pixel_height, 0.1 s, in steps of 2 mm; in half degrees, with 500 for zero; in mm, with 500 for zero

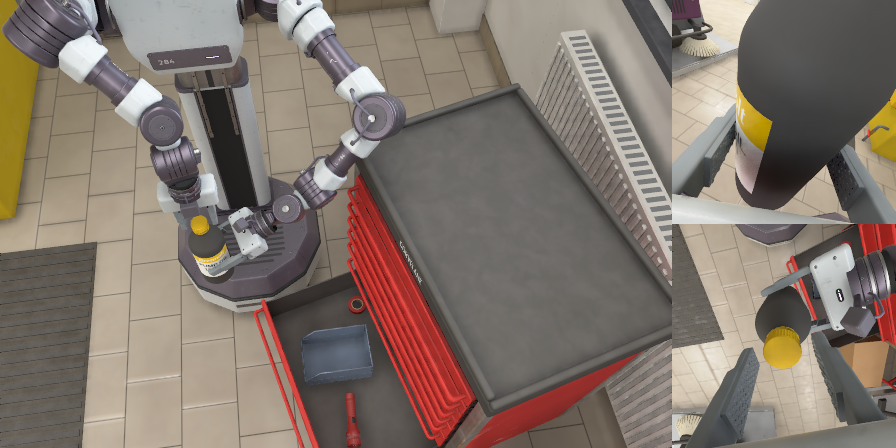R -307 1107 662, 0 100 0, 98 0 20, 54. L -318 1256 658, -86 34 -37, -39 0 92, 76. Camera 2186, -1 86 51, 100 1 0

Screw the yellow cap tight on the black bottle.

R199223536500500500500 L207255465500500500491
